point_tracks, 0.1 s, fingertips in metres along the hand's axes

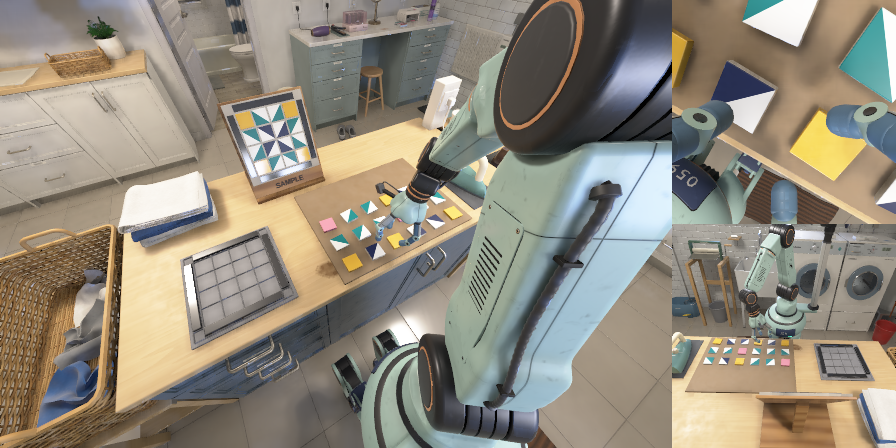R 160 31 653, -24 67 71, 88 -15 44, 62, tips 0 -42 146, 32 19 146, -32 19 146. Base. Camera 601, 0 -61 -79
0: (409.5, 203.5, 0.568)
1: (378.8, 236.0, 0.635)
2: (400.6, 231.1, 0.671)
3 thumb: (0.000, -0.042, 0.146)
4 index: (0.032, 0.019, 0.146)
5 middle: (-0.032, 0.019, 0.146)
base: (0.000, 0.000, 0.000)

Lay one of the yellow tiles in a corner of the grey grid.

0: (412.6, 204.7, 0.575)
1: (381.6, 237.0, 0.641)
2: (404.1, 231.9, 0.679)
4 index: (0.035, 0.021, 0.146)
5 middle: (-0.035, 0.021, 0.146)
